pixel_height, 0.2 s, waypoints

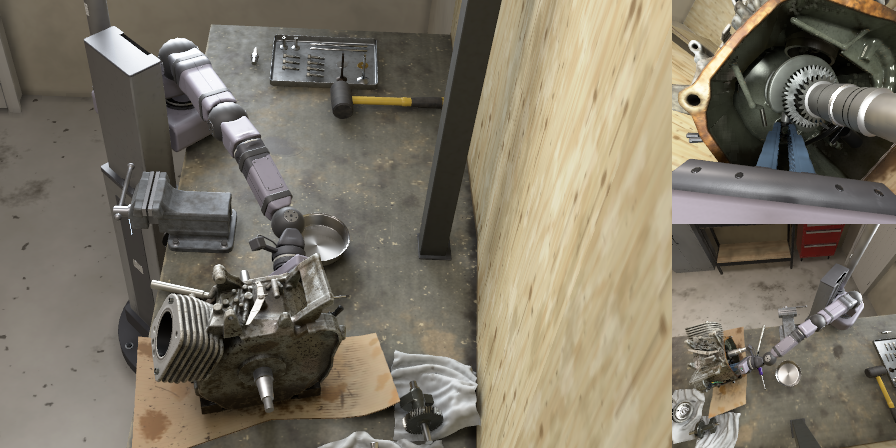R -32 1387 996, 5 21 -98, -56 82 15, 15. Camera 1504, 3 72 69, 100 -4 0

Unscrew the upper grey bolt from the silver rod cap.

R290342118494496499500
